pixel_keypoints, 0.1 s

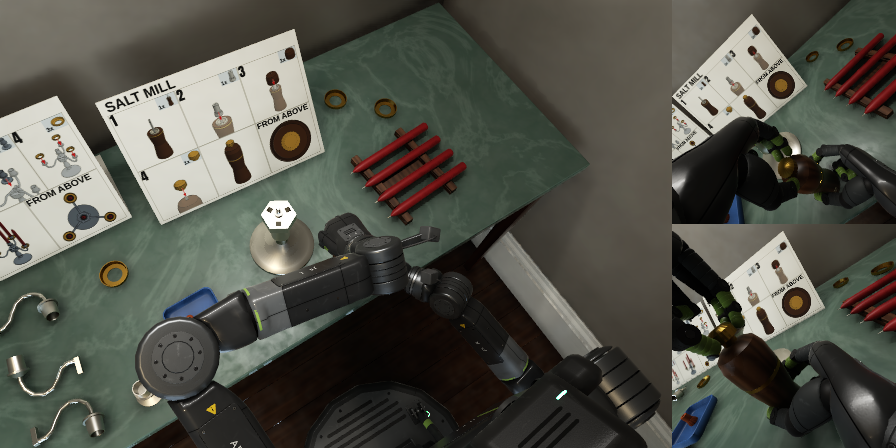R 19 93 1052, -94 27 19, -18 -90 40, 38, tips 15 20 124, 23 72 125, 6 74 125, -10 43 56, -22 42 51. L 24 48 950, -5 41 91, 45 82 -35, 29, tips 15 -25 124, 23 -69 125, 6 -69 125, -10 -41 65, -21 -39 59. Base. Camera 1055, 6 -41 -91

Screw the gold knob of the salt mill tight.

R563543500510579503506551497t503536488i498480494m499484495r500499500l500500500 L518497501522545505503527495t500500500i500500499m500500500r500500500l500500500
